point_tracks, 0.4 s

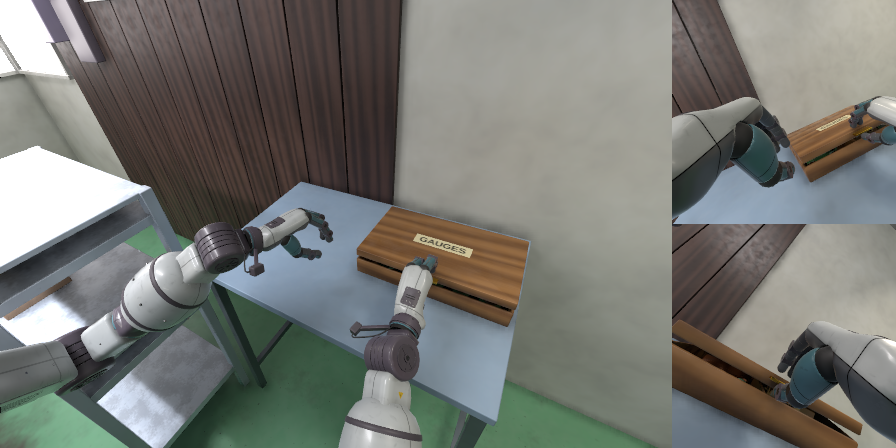R 222 133 800, 48 -5 87, 21 -96 -18, 22, tips 21 37 154, 30 79 155, 6 80 154. L -39 52 798, 59 44 68, -47 87 -15, 27, tips 21 -34 153, 30 -81 154, 6 -82 154. Base. Camera 1554, -8 -79 -61
0: (409.1, 285.7, 0.695)
1: (419.8, 282.6, 0.804)
2: (424.2, 267.2, 0.797)
3: (0.021, 0.037, 0.154)
4: (0.030, 0.079, 0.155)
5: (0.006, 0.080, 0.154)
10: (286.8, 222.6, 0.717)
11: (315.1, 251.6, 0.795)
12: (324.0, 235.4, 0.802)
13: (0.021, -0.034, 0.153)
14: (0.030, -0.081, 0.154)
15: (0.006, -0.082, 0.154)
base: (0.000, 0.000, 0.000)

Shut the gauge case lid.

0: (408.8, 289.7, 0.700)
1: (419.7, 284.5, 0.808)
2: (423.7, 270.3, 0.801)
3: (0.022, 0.040, 0.153)
10: (286.8, 222.6, 0.717)
11: (315.2, 251.5, 0.794)
12: (324.0, 235.4, 0.802)
